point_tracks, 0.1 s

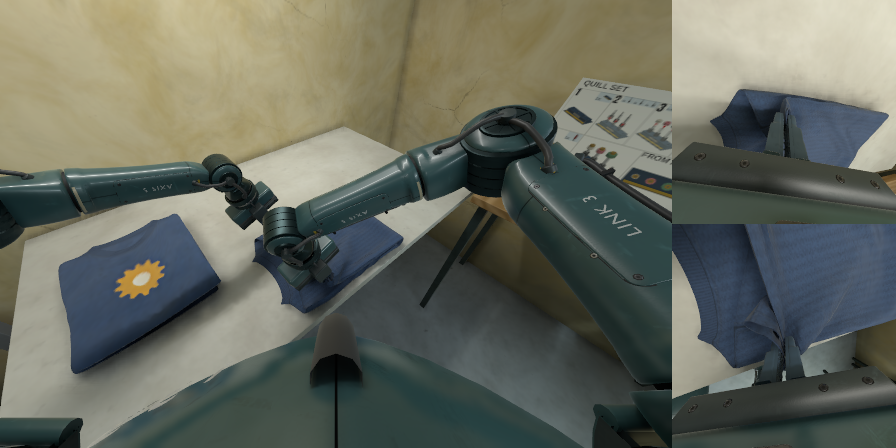R -29 117 514, 24 51 83, 70 -68 22, 6. L -180 3 622, 23 50 83, 70 -68 22, 4. Base. Head 0 46. Camera 1305, 0 -70 -72
0: (303.9, 253.5, 0.415)
1: (318.3, 278.3, 0.511)
2: (326.4, 270.0, 0.517)
10: (245.8, 198.2, 0.523)
11: (273.5, 221.0, 0.625)
12: (266.9, 226.9, 0.620)
base: (0.000, 0.000, 0.000)
head: (0.001, 0.799)

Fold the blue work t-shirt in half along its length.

0: (301.5, 257.0, 0.415)
1: (316.8, 280.6, 0.512)
2: (325.3, 271.8, 0.517)
10: (244.1, 200.7, 0.523)
11: (272.2, 222.8, 0.625)
12: (266.4, 228.1, 0.621)
head: (0.001, 0.797)
